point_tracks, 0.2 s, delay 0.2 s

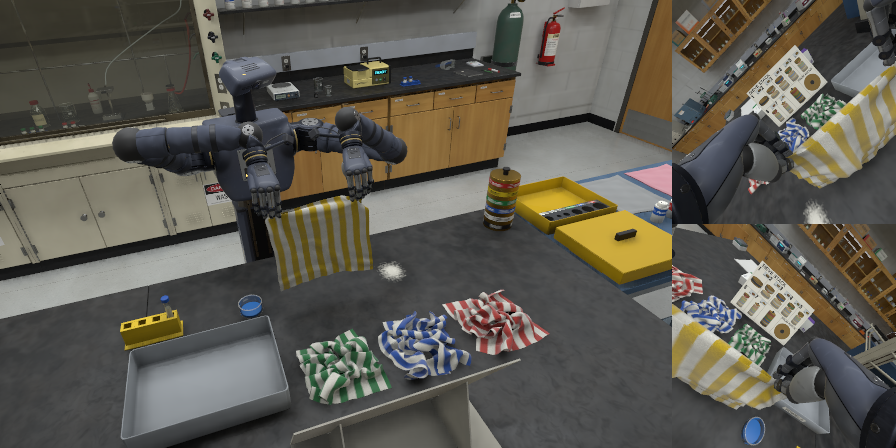R -164 -30 1166, 10 91 40, 36 34 -87, 0, tips 16 41 124, 23 52 126, 4 51 125, -13 47 121, -28 49 109. L 48 -78 1222, 8 91 40, -14 -38 91, 0, tips 14 -37 125, 18 -50 125, 3 -50 125, -13 -47 122, -28 -49 109. Base. Camera 899, -5 -85 -52
0: (266.8, 169.1, 1.118)
1: (273.1, 210.8, 1.175)
2: (274.9, 213.2, 1.157)
3: (0.016, 0.041, 0.124)
4: (0.023, 0.052, 0.126)
5: (0.004, 0.051, 0.125)
6: (-0.013, 0.047, 0.121)
7: (-0.028, 0.049, 0.109)
10: (349.2, 153.7, 1.175)
11: (351.4, 194.1, 1.232)
12: (352.7, 196.4, 1.213)
13: (0.014, -0.037, 0.125)
14: (0.018, -0.050, 0.125)
15: (0.003, -0.050, 0.125)
16: (-0.013, -0.047, 0.122)
17: (-0.028, -0.049, 0.109)
base: (0.000, 0.000, 0.000)

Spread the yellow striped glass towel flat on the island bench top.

0: (258.6, 173.4, 1.067)
1: (266.3, 216.9, 1.122)
2: (268.1, 219.3, 1.105)
3: (0.017, 0.062, 0.115)
4: (0.020, 0.039, 0.121)
5: (0.004, 0.047, 0.123)
7: (-0.028, 0.050, 0.109)
10: (344.6, 155.8, 1.132)
11: (347.1, 197.8, 1.187)
12: (348.4, 200.2, 1.169)
13: (0.017, -0.061, 0.115)
14: (0.019, -0.037, 0.120)
15: (0.004, -0.045, 0.122)
16: (-0.013, -0.048, 0.122)
17: (-0.028, -0.050, 0.109)
